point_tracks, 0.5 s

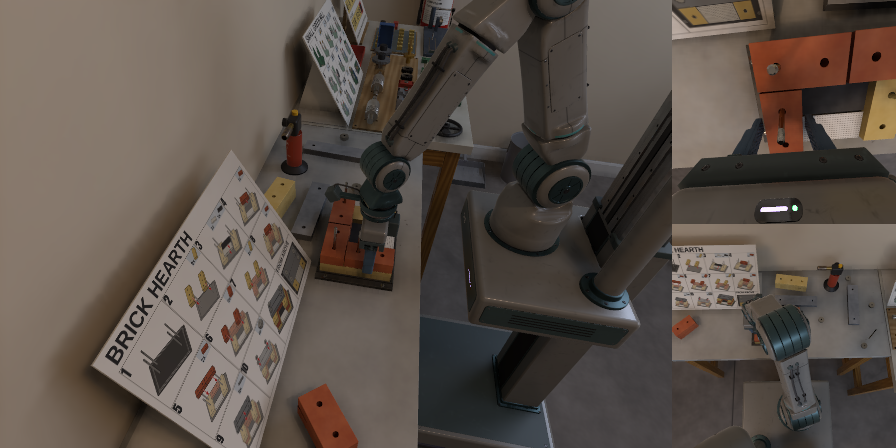R 70 66 865, -6 73 68, 16 -67 73, 59. Base. Camera 683, 6 -73 -68
0: (376.0, 211.3, 0.783)
1: (366.5, 268.9, 0.836)
2: (370.5, 241.4, 0.894)
base: (0.000, 0.000, 0.000)

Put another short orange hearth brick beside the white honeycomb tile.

0: (375.0, 209.5, 0.743)
1: (363.7, 269.9, 0.796)
2: (370.8, 241.5, 0.853)
